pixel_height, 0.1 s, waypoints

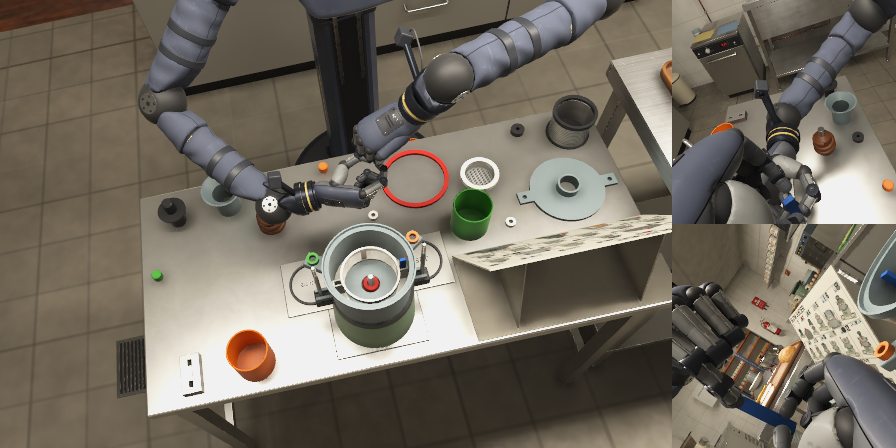R -7 933 638, 68 -17 71, 72 0 -69, 1, tips 18 34 106, 19 56 108, 7 44 67, -10 41 59, -22 41 54. L -16 875 633, -10 95 29, 90 -4 44, 11, tips 15 -28 124, 15 -65 125, 6 -43 74, -10 -40 66, -21 -39 59. Base. Camera 1178, -8 88 47, 100 9 0

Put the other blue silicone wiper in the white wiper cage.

R378158246500500500499t501502499i499498499m500500499r500500500l500500500 L372142304500500500493t499496500i500507500m500500500r500500500l500500500 B500500500
